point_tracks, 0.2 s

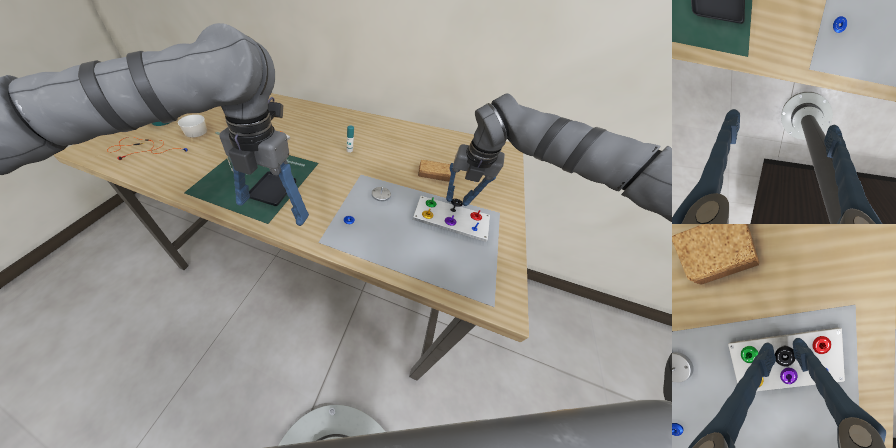R 345 -76 740, 7 52 85, 92 29 -26, 27. L -129 -34 528, 0 66 75, 92 30 -26, 124. Camera 562, 0 -66 -75
0: (473.9, 165.6, 0.639)
1: (449.3, 193.7, 0.747)
2: (466.8, 198.2, 0.734)
10: (257.1, 154.4, 0.438)
11: (302.3, 216.2, 0.509)
12: (240.7, 196.1, 0.547)

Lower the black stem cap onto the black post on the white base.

0: (472.4, 169.0, 0.646)
1: (448.7, 196.4, 0.754)
2: (464.9, 200.6, 0.742)
